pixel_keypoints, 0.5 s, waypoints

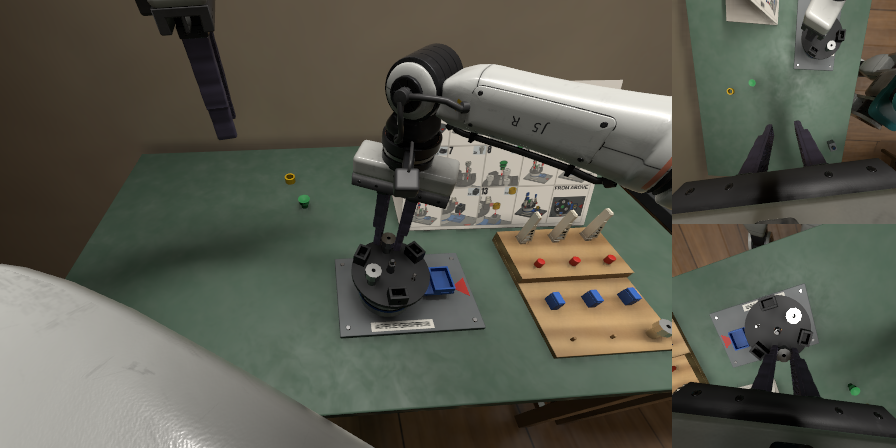R 89 25 496, 0 66 75, -93 -28 24, 23. L -149 -140 393, 0 65 76, 25 73 -63, 39. Base. Camera 512, 0 -66 -76

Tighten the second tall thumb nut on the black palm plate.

R563442499554528497550514502 L357183500389360500390327500 B500500500
